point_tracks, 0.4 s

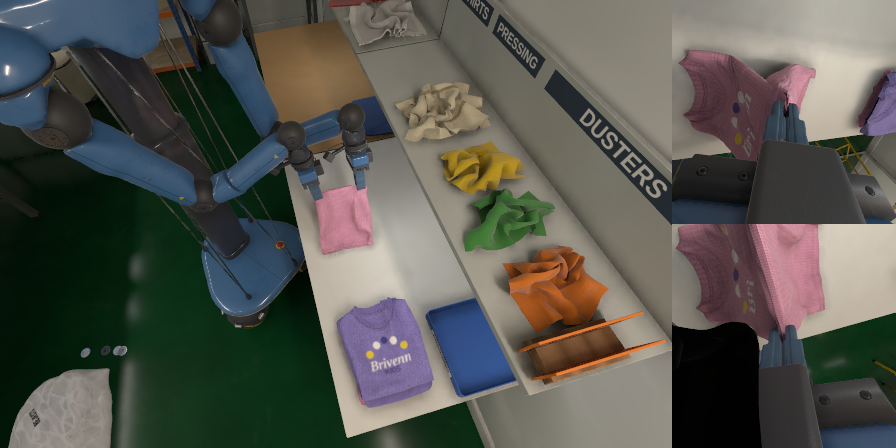R -59 -93 1019, 26 63 73, 21 70 -68, 5. L 78 -126 1036, 16 76 63, 21 60 -77, 4. Base. Camera 1002, -3 -51 -86
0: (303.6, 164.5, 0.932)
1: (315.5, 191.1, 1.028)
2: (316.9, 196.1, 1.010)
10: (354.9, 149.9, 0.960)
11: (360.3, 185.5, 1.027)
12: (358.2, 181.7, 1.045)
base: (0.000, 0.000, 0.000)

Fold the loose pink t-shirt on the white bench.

0: (302.7, 162.9, 0.928)
1: (314.9, 190.7, 1.021)
2: (316.0, 194.6, 1.007)
10: (354.5, 148.1, 0.958)
11: (359.9, 184.5, 1.021)
12: (357.7, 180.7, 1.041)
